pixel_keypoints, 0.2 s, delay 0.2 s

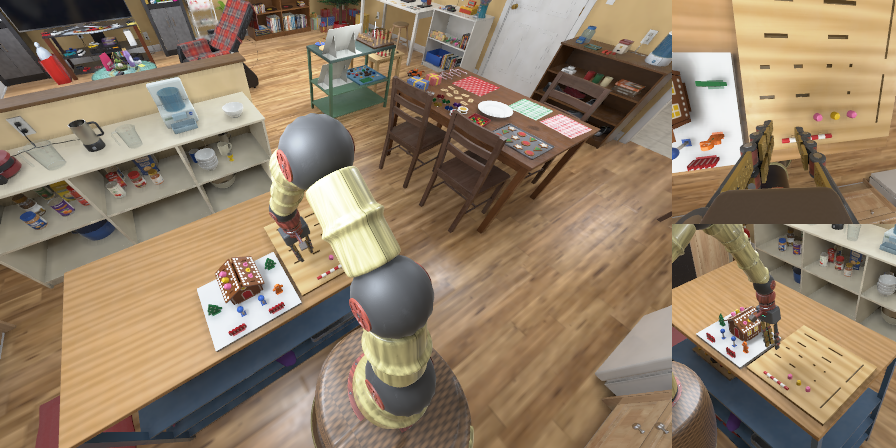R -120 108 995, 13 56 82, 84 -50 21, 34. Base. Camera 1850, 0 -62 -78

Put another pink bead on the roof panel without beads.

R486509564483540552494531557 B500500500
